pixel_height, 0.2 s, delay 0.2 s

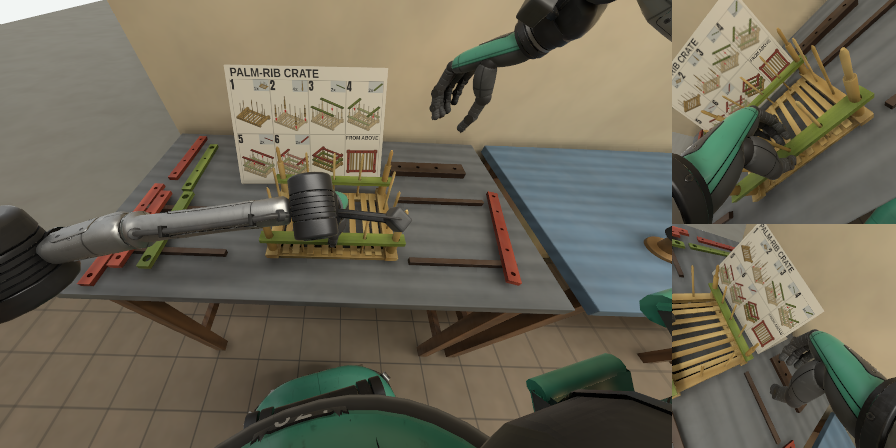R 222 199 419, 0 100 0, -55 0 84, 40, tips 14 19 124, 21 74 125, 4 74 125, -12 75 122, -28 77 109. L 8 377 275, 0 100 2, -13 2 -99, 26, tips 15 -27 124, 21 -68 125, 4 -67 125, -13 -66 121, -28 -66 109. Base. Head -14 44. Camera 465, 2 78 62, 100 -3 0

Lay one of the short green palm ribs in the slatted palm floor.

R449117266500500500501t500500500i500500500m500500500r500500500l500500500 L331203175500522500514t500508500i500494500m500493500r500492500l500489500 B500500500
